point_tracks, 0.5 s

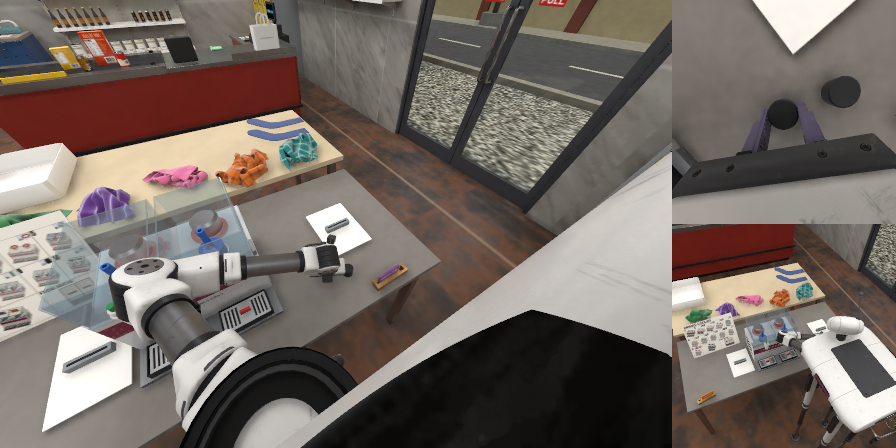R -31 173 795, -3 37 93, 100 -5 5, 37. Base. Camera 742, 0 -67 -74
0: (325.8, 265.3, 0.683)
1: (318.2, 272.3, 0.793)
2: (334.2, 271.3, 0.796)
base: (0.000, 0.000, 0.000)

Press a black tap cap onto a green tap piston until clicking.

0: (322.9, 242.7, 0.592)
1: (319.7, 254.2, 0.702)
2: (326.2, 253.4, 0.704)
